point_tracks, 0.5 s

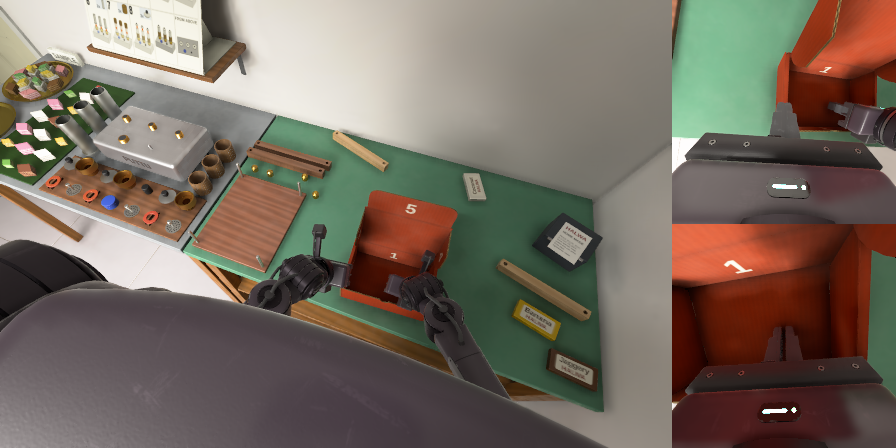R 180 182 841, 0 20 98, 94 33 -6, 5. L 9 106 760, 35 4 94, 92 16 -35, 0. Base. Camera 839, 0 -51 -86
0: (411.0, 290.0, 0.723)
1: (396.0, 287.5, 0.842)
2: (404.5, 290.7, 0.840)
10: (319.5, 270.8, 0.648)
11: (342.3, 266.3, 0.757)
12: (334.8, 264.6, 0.764)
base: (0.000, 0.000, 0.000)

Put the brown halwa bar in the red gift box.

0: (423.1, 289.8, 0.633)
1: (392.8, 280.9, 0.755)
2: (427.9, 296.1, 0.746)
10: (319.3, 271.6, 0.647)
11: (342.2, 267.0, 0.756)
12: (334.7, 265.2, 0.763)
